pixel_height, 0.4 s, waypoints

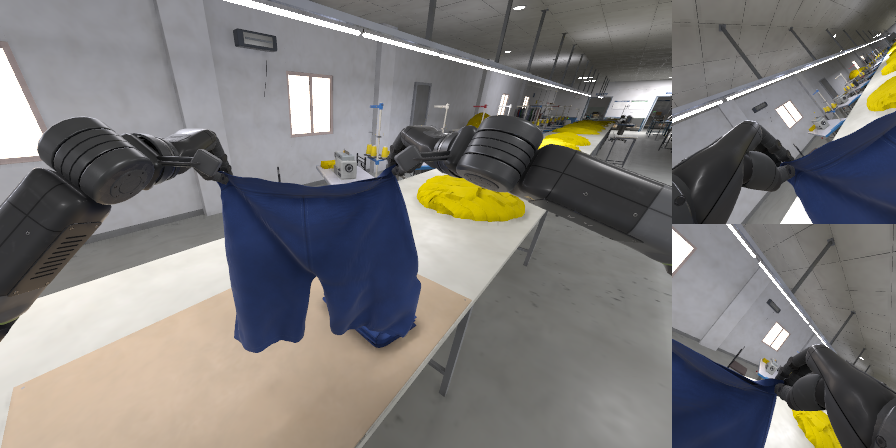R 126 118 511, -18 71 68, -18 -71 69, 0, tips 18 47 123, 23 61 126, 6 43 124, -12 47 122, -28 49 109. L -220 121 485, 7 71 70, -6 70 -71, 0, tips 16 -39 125, 22 -51 126, 3 -46 125, -12 -47 122, -28 -49 109. Base. Head -4 25. Camera 715, 0 43 91, 100 0 0

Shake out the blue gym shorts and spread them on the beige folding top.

R397168598500500500501t502527485i497480492m498496497l500501500 L222173595500500500500t503467483i496520490m502508495r500500500l500499500 B502510475
